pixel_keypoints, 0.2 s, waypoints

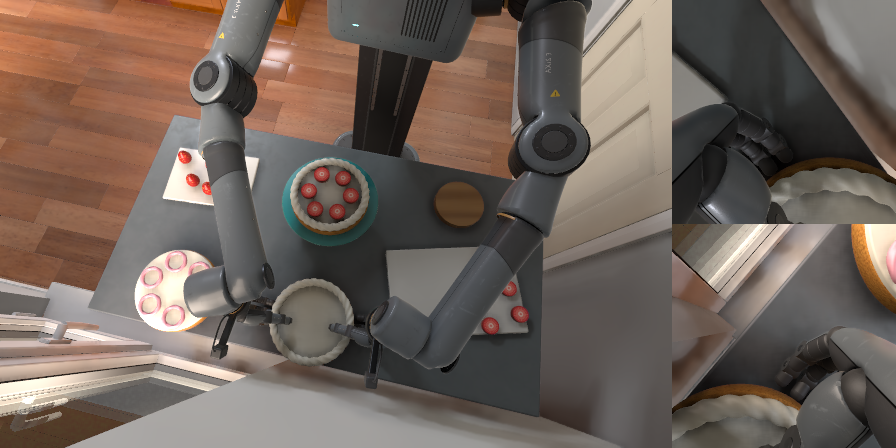R -130 204 727, 73 35 59, -66 12 74, 55, tips 17 12 123, 27 84 124, 6 82 124, -16 84 121. L 24 227 718, -72 9 68, -67 -35 -66, 56, tips 17 -10 123, 27 -84 125, 6 -82 124, -16 -84 121. Base. Camera 1614, 0 -33 -95

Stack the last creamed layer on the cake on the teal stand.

R393625500452643503436639495t500504500i499495500m500495500r500495500 L552668502495652504516660498t500495500i500504500m500505500r500505500 B500500500
